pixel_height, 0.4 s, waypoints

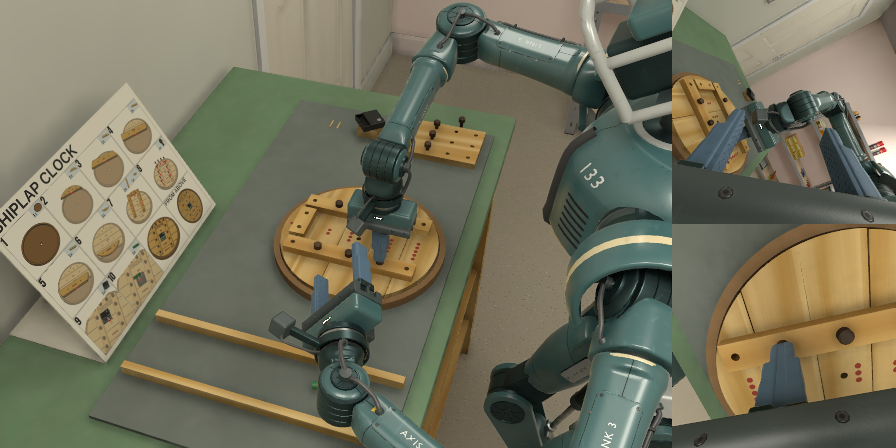R 66 985 985, -1 100 0, -94 -1 33, 0. L -4 786 757, -1 0 100, 64 -76 1, 73. Base. Camera 1054, -1 68 73, 100 1 0

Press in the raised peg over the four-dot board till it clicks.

R382242083500500499500 L338268268500500500500 B500500500
